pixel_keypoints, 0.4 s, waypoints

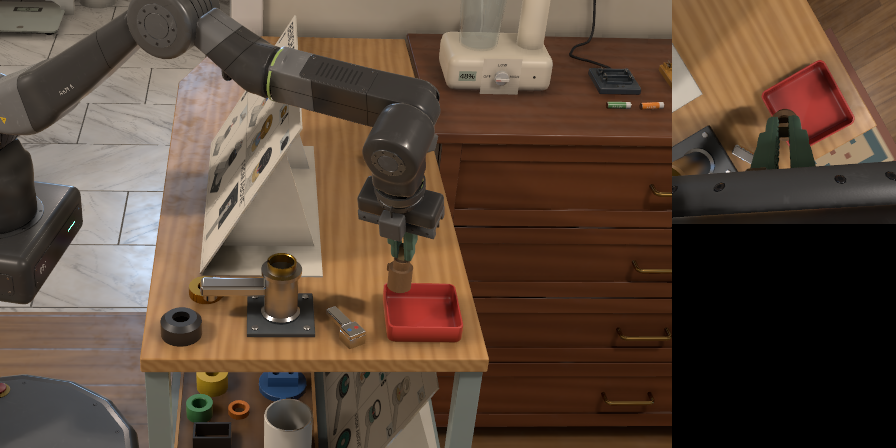R 97 36 1613, 8 62 78, 92 25 -29, 9. Base. Camera 1031, 5 -84 -54

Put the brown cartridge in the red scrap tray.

R572474508570550506583556507
